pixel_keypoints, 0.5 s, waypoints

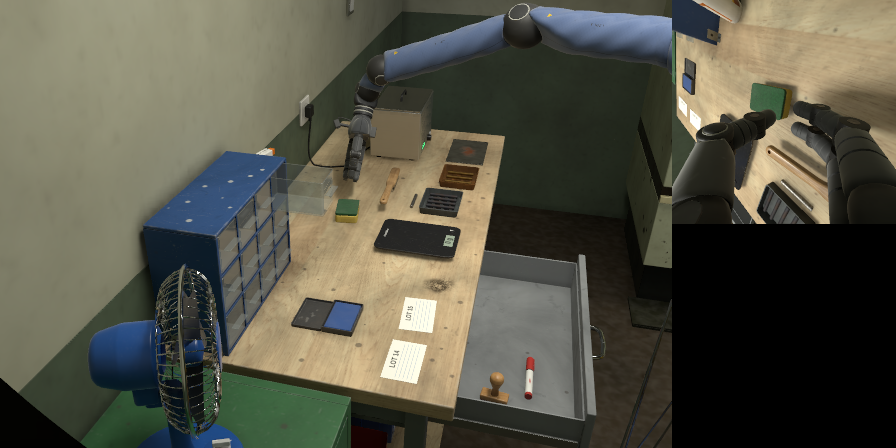R 48 -155 2022, -19 98 -10, -2 10 100, 20, tips 0 -22 177, 15 21 178, -15 21 178. Camera 1835, -1 -88 -48

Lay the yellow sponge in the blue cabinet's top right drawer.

R520399498513454496512457501t500500500i500500500m500500500
